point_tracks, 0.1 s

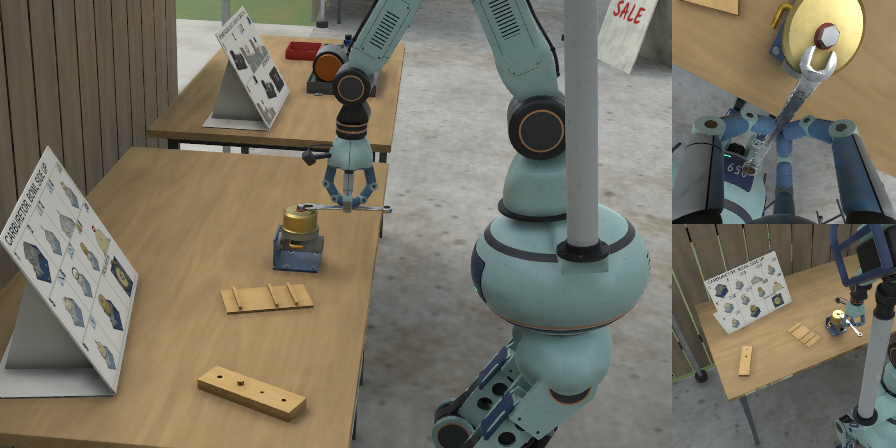R 24 -32 1991, -3 92 39, 7 -38 92, 8, tips 0 -19 133, 6 5 133, -7 5 133. Base. Camera 852, 4 -92 -38
0: (349.7, 148.8, 1.944)
1: (346.9, 209.3, 1.978)
2: (347.7, 204.1, 2.003)
3: (0.000, -0.019, 0.133)
4: (0.006, 0.005, 0.133)
5: (-0.007, 0.005, 0.133)
base: (0.000, 0.000, 0.000)

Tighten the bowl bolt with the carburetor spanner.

0: (349.0, 148.9, 1.944)
1: (346.3, 208.7, 1.981)
2: (346.9, 204.9, 1.999)
3: (0.000, -0.015, 0.130)
4: (0.002, 0.001, 0.129)
5: (-0.003, 0.002, 0.129)
